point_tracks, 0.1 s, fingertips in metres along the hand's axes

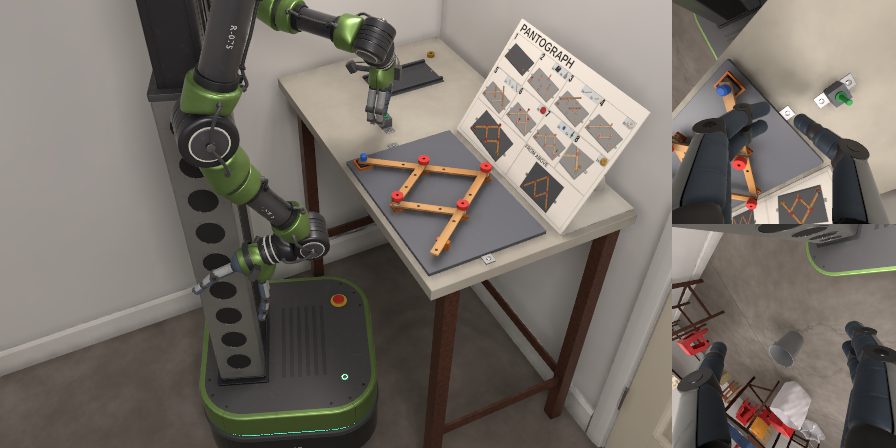R -221 161 1519, -48 73 49, 87 36 33, 126, tips 0 -75 146, 12 74 147, -12 74 147. L 106 -259 1687, 0 74 67, 36 -63 69, 27, tips 0 20 145, 12 -23 147, -12 -25 147. Base. Camera 1869, -4 -73 -69
0: (254.7, 259.3, 1.460)
1: (198.2, 287.6, 1.495)
2: (261.9, 310.0, 1.543)
3 thumb: (0.000, -0.075, 0.146)
4 index: (0.012, 0.074, 0.147)
5 middle: (-0.012, 0.074, 0.147)
10: (382.0, 67.6, 1.607)
11: (383.2, 107.7, 1.703)
12: (376.8, 118.1, 1.671)
13 thumb: (0.000, 0.020, 0.145)
14 index: (0.012, -0.023, 0.147)
15 middle: (-0.012, -0.025, 0.147)
base: (0.000, 0.000, 0.000)

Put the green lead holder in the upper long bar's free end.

0: (254.9, 259.3, 1.460)
1: (198.4, 287.6, 1.495)
2: (262.0, 310.1, 1.543)
10: (384.8, 63.4, 1.619)
11: (385.1, 104.2, 1.714)
12: (379.3, 113.5, 1.684)
13 thumb: (0.000, 0.015, 0.144)
14 index: (0.012, -0.022, 0.146)
15 middle: (-0.012, -0.023, 0.146)
